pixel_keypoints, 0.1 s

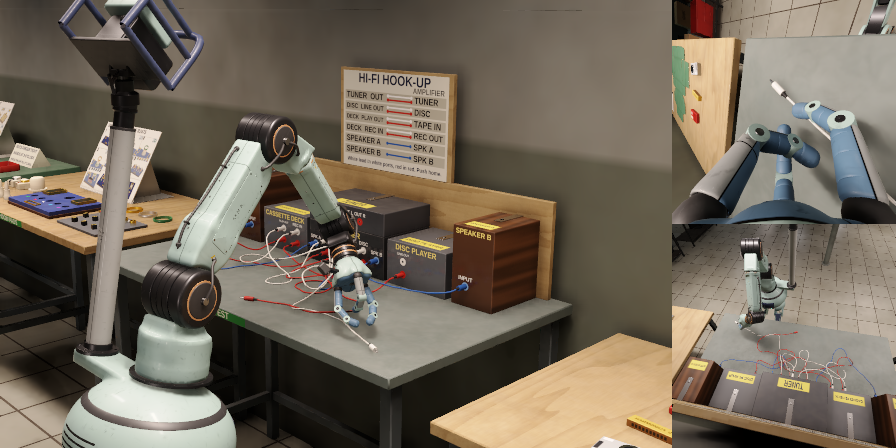R 62 214 1997, 25 85 -47, -24 53 82, 29, tips 0 29 102, 17 9 146, -16 10 146. Base. Camera 745, 0 -97 -24

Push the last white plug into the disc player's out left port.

R515576496531637496525651496t500500500i500500500m500500500
